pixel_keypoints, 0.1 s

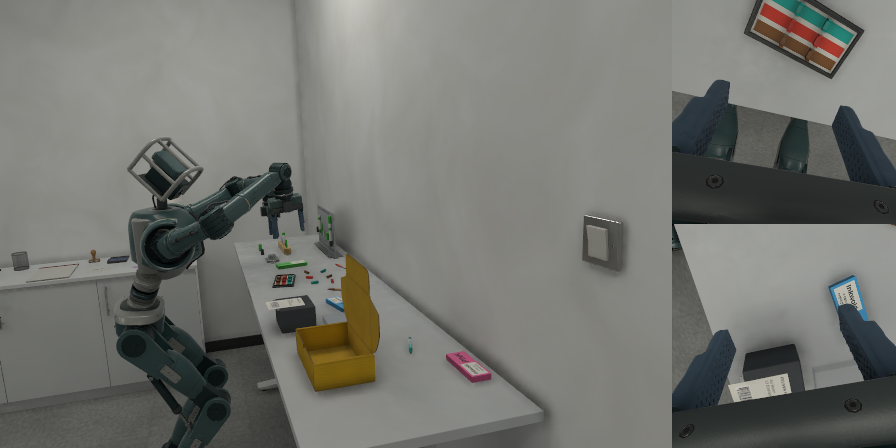R -161 21 1805, 13 94 31, 94 -21 27, 80. L -253 40 2107, 5 98 18, 28 16 -95, 80. Base. Camera 615, -5 -98 -18

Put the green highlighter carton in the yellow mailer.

R454448484448501494476489488 L439471525443516525439510524
